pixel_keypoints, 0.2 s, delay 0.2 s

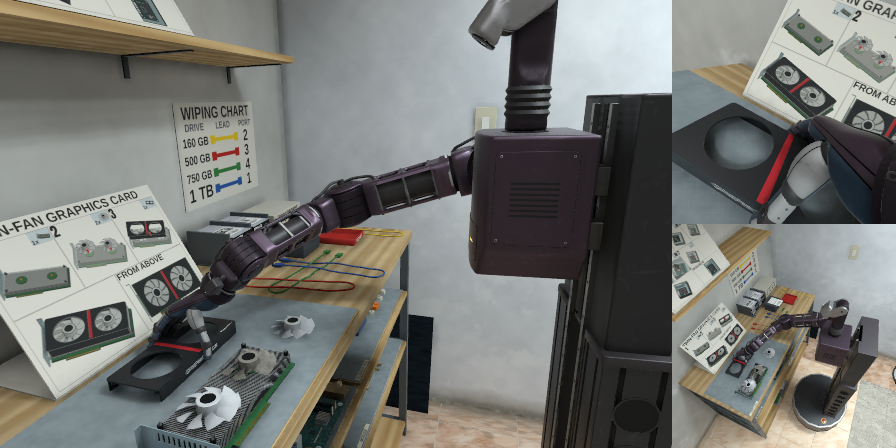R -279 225 777, -12 99 -5, -96 -10 27, 81, tips 13 -17 100, 18 95 101, 3 93 104, -10 94 100, -23 94 81. Base. Camera 442, -3 -96 -27

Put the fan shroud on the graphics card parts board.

R352587500368695499320680500t500497498i500503498m500503498r500503498l500502499
